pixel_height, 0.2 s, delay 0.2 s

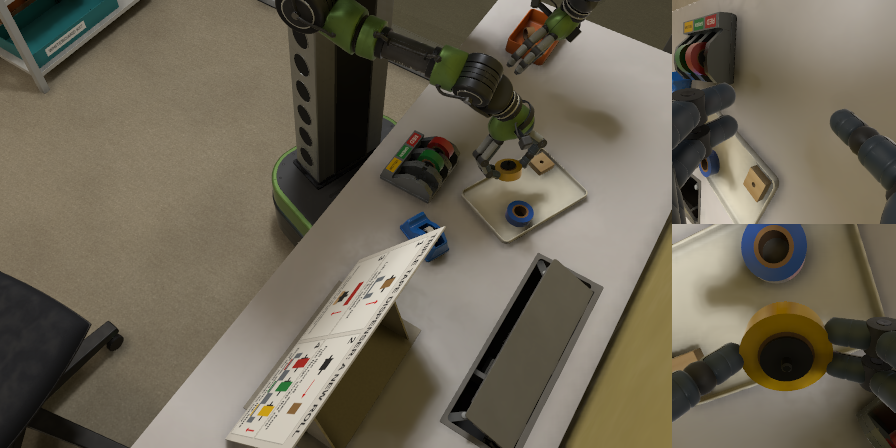R 355 1056 797, 13 95 -30, -96 5 -27, 46, tips 0 -32 131, 12 32 133, -12 31 132. L 405 1007 1047, -63 70 -33, 41 67 62, 62, tips 0 40 145, 12 -39 147, -12 -39 147. Base. Camera 1127, 0 85 53, 100 0 0

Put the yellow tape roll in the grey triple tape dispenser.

R477155114434479478485t500509497i500492498m500492498 L509081138475490527501t500500500i500499500m500500500 B500500500
